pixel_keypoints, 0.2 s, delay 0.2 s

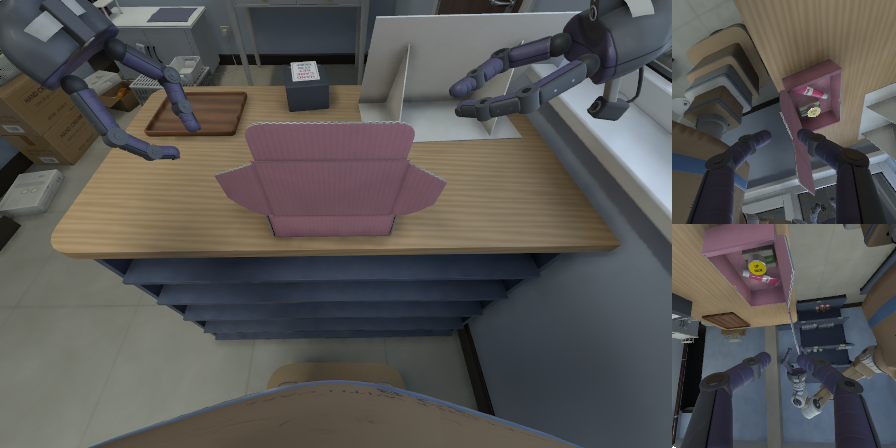R 144 -139 291, -86 22 46, -15 75 -65, 29, tips 0 -23 146, 0 23 146. L -192 -108 324, 48 52 70, 29 -85 43, 29, tips 0 23 146, 0 -22 147. Base. Head 0 54. Camera 1312, 0 -58 -82

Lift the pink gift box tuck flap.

R747275522606332510609360519t500500500i500500500 L241240543363358534340403531t500500500i500500500
